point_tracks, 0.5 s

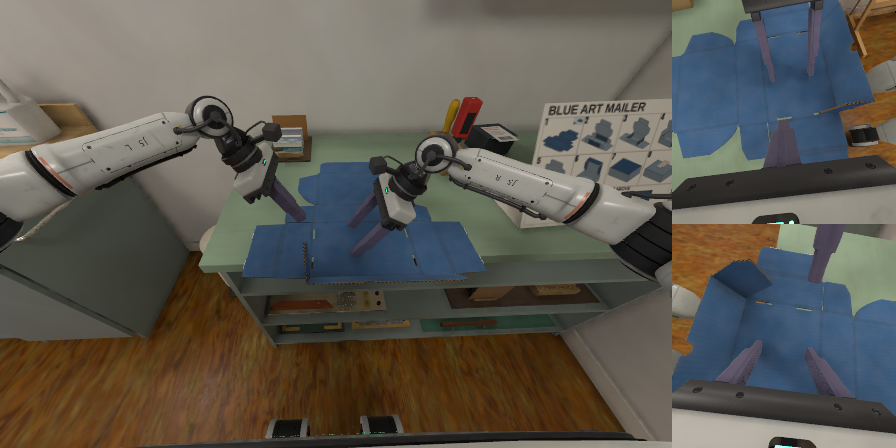R 46 32 552, -50 60 62, -3 -73 68, 81. L -88 -21 539, 47 60 65, 2 73 -68, 0. Base. Head -2 47. Camera 452, 0 -68 -73
0: (385.0, 204.1, 0.477)
1: (355.8, 252.7, 0.517)
2: (352.2, 221.0, 0.586)
10: (264.7, 178.3, 0.462)
11: (298.1, 217.4, 0.533)
12: (298.8, 211.5, 0.546)
base: (0.000, 0.000, 0.000)
head: (-0.029, 0.821)

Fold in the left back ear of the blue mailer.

0: (387.0, 223.9, 0.459)
1: (355.9, 271.1, 0.504)
2: (352.5, 235.6, 0.569)
10: (243.7, 165.0, 0.483)
11: (279.1, 204.1, 0.553)
12: (280.4, 198.7, 0.567)
head: (-0.028, 0.821)
